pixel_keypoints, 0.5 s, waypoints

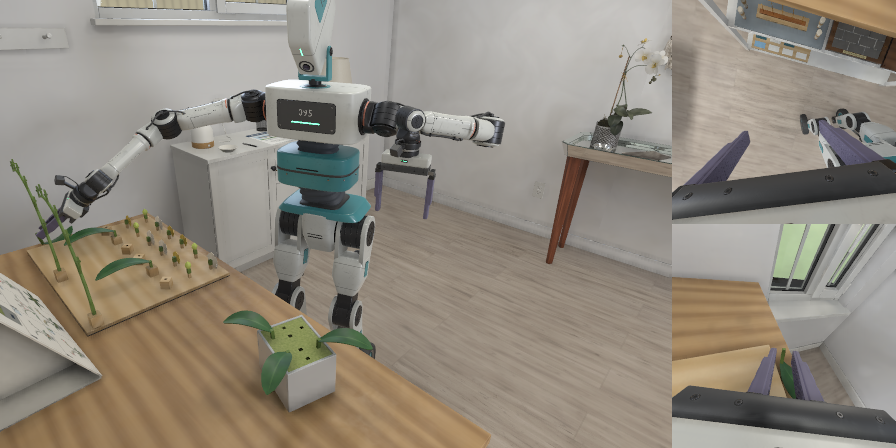R -956 23 1414, -78 61 14, -30 -57 77, 28. L 188 -41 1241, -2 90 43, -93 -17 31, 128. Base. Camera 713, 2 -90 -43

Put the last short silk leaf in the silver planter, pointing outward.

R229481503202522502205509502 L568418500 B500500500
